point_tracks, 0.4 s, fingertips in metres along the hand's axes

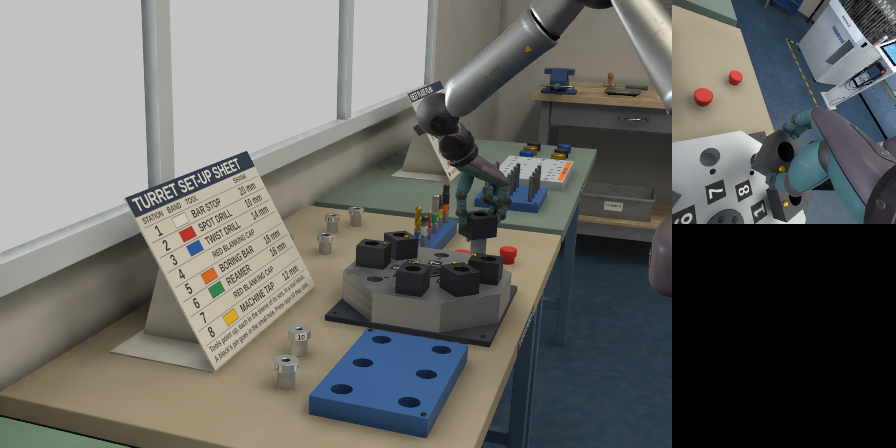R 273 -10 1621, -2 96 27, 91 -9 41, 50, tips 16 13 125, 23 78 125, 6 77 126, -10 42 56, -22 42 51. Base. Camera 590, 2 -96 -27
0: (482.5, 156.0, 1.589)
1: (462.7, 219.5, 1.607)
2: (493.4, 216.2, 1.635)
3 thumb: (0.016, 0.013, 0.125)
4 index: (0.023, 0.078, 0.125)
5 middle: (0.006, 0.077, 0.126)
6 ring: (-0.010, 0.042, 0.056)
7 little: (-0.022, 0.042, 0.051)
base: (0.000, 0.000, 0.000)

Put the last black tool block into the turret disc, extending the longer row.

0: (482.3, 160.5, 1.591)
1: (465.8, 223.4, 1.612)
2: (489.8, 220.8, 1.634)
3 thumb: (0.017, 0.050, 0.115)
4 index: (0.022, 0.058, 0.121)
5 middle: (0.006, 0.058, 0.119)
6 ring: (-0.010, 0.043, 0.055)
7 little: (-0.021, 0.041, 0.051)
